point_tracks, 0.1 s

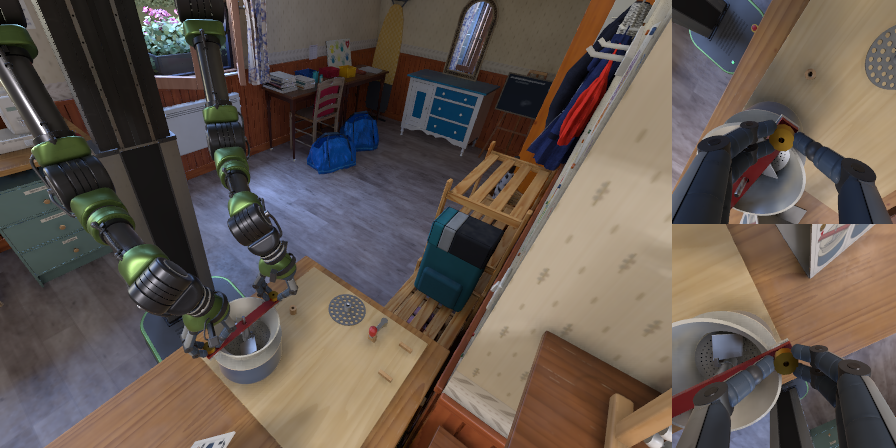R -284 273 716, -17 81 57, -83 19 -52, 16, tips 0 -17 144, 12 16 145, -12 16 145. L -163 187 838, -20 75 63, 97 25 0, 15, tips 0 17 143, 12 -16 146, -12 -16 145. Base. Camera 1654, 7 -78 -62
0: (205.9, 309.4, 0.647)
1: (217.1, 341.0, 0.725)
2: (200.6, 347.3, 0.706)
3: (0.000, -0.017, 0.144)
4: (0.012, 0.016, 0.145)
5: (-0.012, 0.016, 0.145)
10: (277.0, 263.2, 0.763)
11: (279.8, 295.4, 0.838)
12: (266.8, 292.1, 0.838)
13: (0.000, 0.017, 0.143)
14: (0.012, -0.016, 0.146)
15: (-0.012, -0.016, 0.145)
base: (0.000, 0.000, 0.000)

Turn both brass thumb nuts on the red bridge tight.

0: (204.9, 312.6, 0.641)
1: (213.5, 344.9, 0.716)
2: (204.0, 343.6, 0.714)
3: (0.000, -0.001, 0.138)
4: (0.012, 0.001, 0.139)
5: (-0.012, 0.002, 0.140)
10: (275.2, 265.2, 0.755)
11: (276.0, 296.3, 0.832)
12: (270.5, 291.5, 0.840)
13: (0.000, -0.004, 0.134)
14: (0.012, 0.002, 0.138)
15: (-0.012, 0.001, 0.138)
